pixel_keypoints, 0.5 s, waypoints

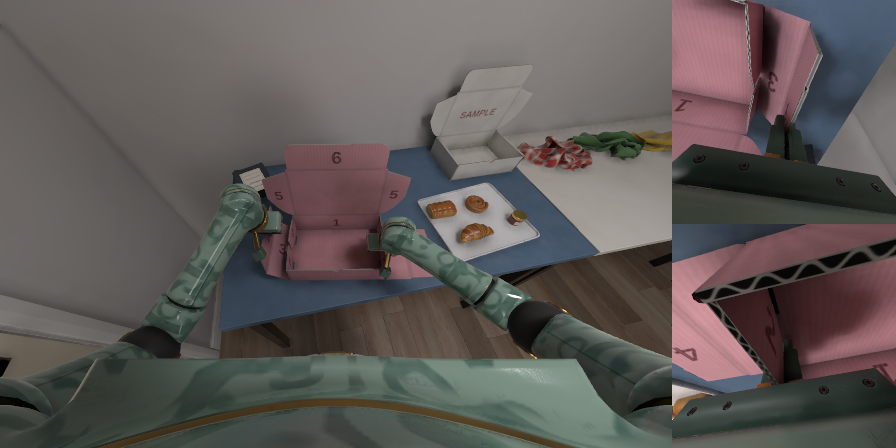R 144 71 726, -1 21 98, -100 2 -1, 3. L -194 23 640, -4 27 96, -100 1 -4, 2. Base. Head 0 55. Camera 653, 0 -57 -82

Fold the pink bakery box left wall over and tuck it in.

R552526509544533507541533507 L433488486442507489446507488 B500500499 E500500
